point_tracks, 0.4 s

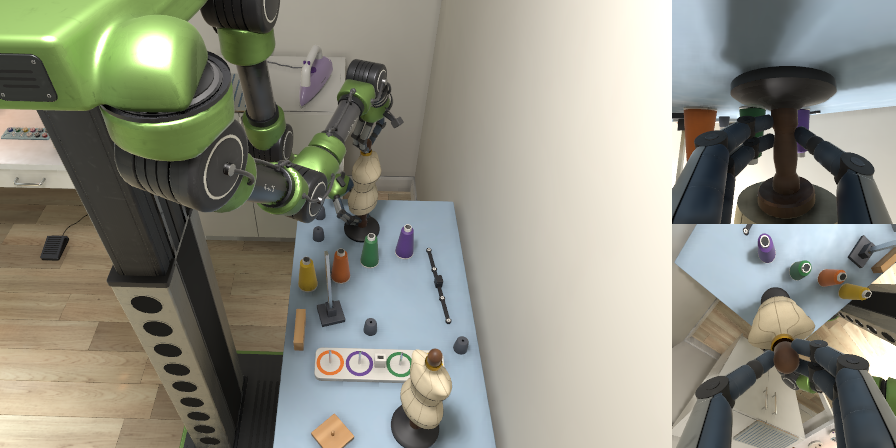R 82 -212 1368, -14 67 73, -64 50 -58, 14, tips 0 -16 144, 12 16 146, -12 14 145. L 75 -22 1578, 57 81 -13, 80 -51 32, 19, tips 0 19 145, 12 -19 146, -12 -15 146. Base. Camera 1977, 0 -68 -74
0: (375.2, 104.0, 1.280)
1: (370.1, 139.5, 1.378)
2: (362.1, 144.9, 1.358)
3: (0.000, -0.016, 0.144)
4: (0.012, 0.016, 0.146)
5: (-0.012, 0.014, 0.145)
10: (337.0, 184.0, 1.594)
11: (364.7, 212.6, 1.585)
12: (354.7, 219.1, 1.572)
13: (0.000, 0.019, 0.145)
14: (0.012, -0.019, 0.146)
15: (-0.012, -0.015, 0.146)
base: (0.000, 0.000, 0.000)

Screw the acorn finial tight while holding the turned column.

0: (374.7, 106.7, 1.278)
1: (369.2, 142.4, 1.374)
2: (362.6, 144.2, 1.366)
3: (0.000, 0.000, 0.137)
4: (0.012, -0.003, 0.137)
5: (-0.012, 0.002, 0.141)
10: (337.0, 184.1, 1.593)
11: (362.8, 214.0, 1.581)
12: (356.6, 218.0, 1.574)
13: (0.000, -0.006, 0.133)
14: (0.012, 0.003, 0.136)
15: (-0.012, 0.002, 0.138)
